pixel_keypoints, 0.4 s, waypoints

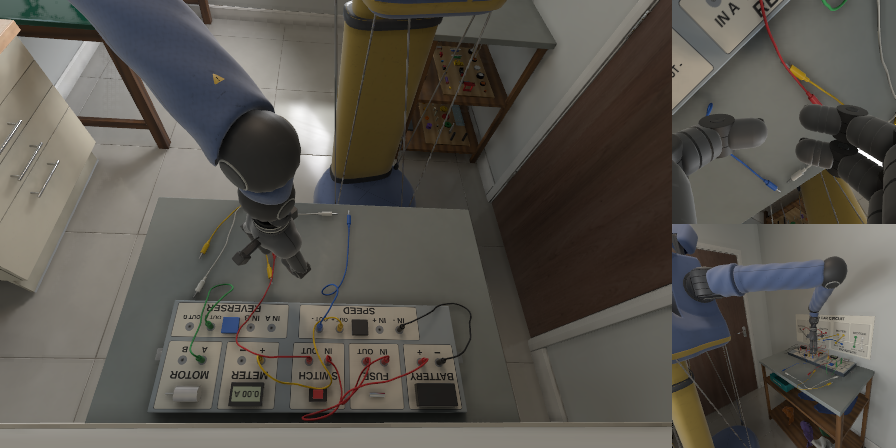R -119 61 702, -9 39 92, -71 -67 21, 23, tips 0 -25 159, 15 21 160, -15 21 160. Base. Camera 793, 8 -51 -86

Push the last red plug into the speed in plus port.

R423521622439537619427522610t500503499i500500500m500500500 B500500500
